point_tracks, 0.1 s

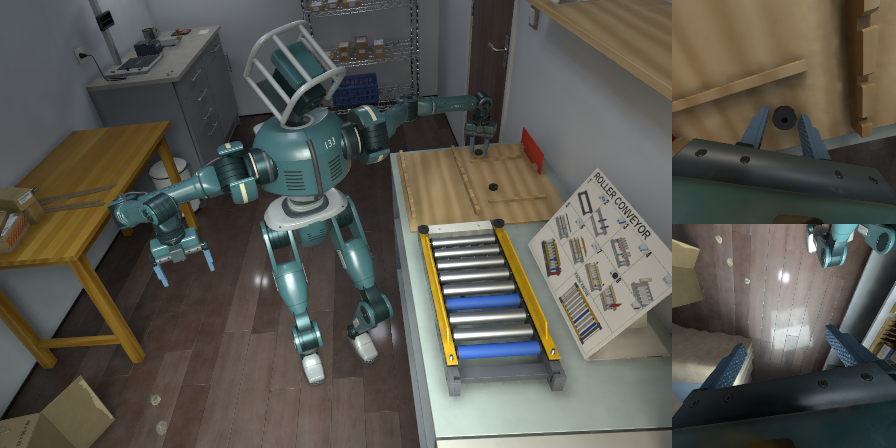R -385 128 1178, 12 79 61, 92 -31 22, 110. L 579 -299 1829, 12 79 61, -85 -23 47, 42. Base. Camera 972, -12 -79 -61
0: (171.9, 236.9, 1.105)
1: (162.3, 280.6, 1.163)
2: (211.9, 263.9, 1.193)
10: (480.2, 122.0, 1.756)
11: (470.3, 148.1, 1.843)
12: (485.6, 150.5, 1.814)
base: (0.000, 0.000, 0.000)

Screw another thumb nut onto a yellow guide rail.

0: (171.9, 236.9, 1.105)
1: (162.3, 280.7, 1.163)
2: (211.9, 263.9, 1.193)
10: (480.0, 123.2, 1.759)
11: (470.2, 149.2, 1.846)
12: (485.4, 151.6, 1.817)
